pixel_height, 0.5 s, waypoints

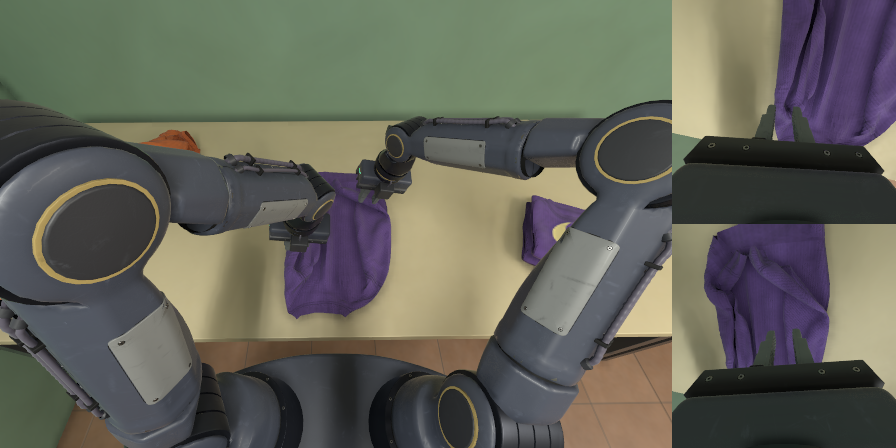R 80 559 479, -24 95 20, 97 23 5, 24. L -88 560 344, -19 97 17, 98 19 4, 24. Base. Head 0 54. Camera 679, 0 81 58, 100 0 0

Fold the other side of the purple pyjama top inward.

R404238111491504473500 L275217137505504478500 B500500500
